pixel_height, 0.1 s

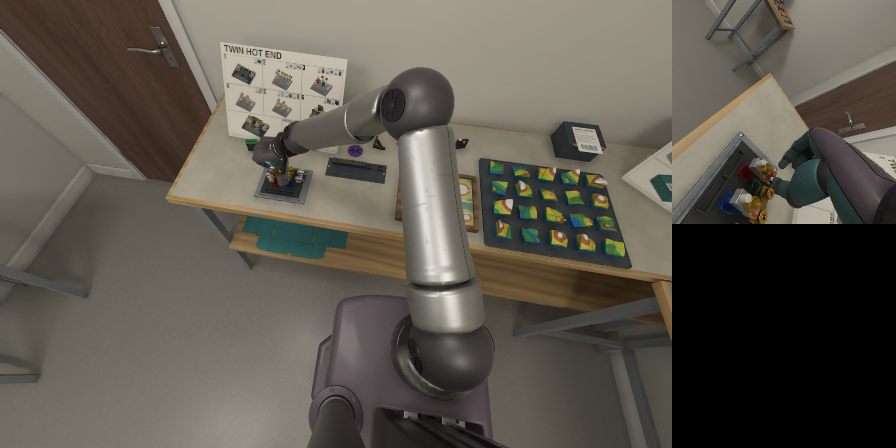R -201 694 571, 0 95 32, -98 -6 17, 5, tips 15 32 124, 15 61 125, 6 44 66, -10 41 59, -22 40 54. Base. Camera 790, 0 88 47, 100 0 0

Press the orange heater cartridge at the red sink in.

R271165096499500500501t501499500i500500500m500498505r500499505l500500502 B500500500
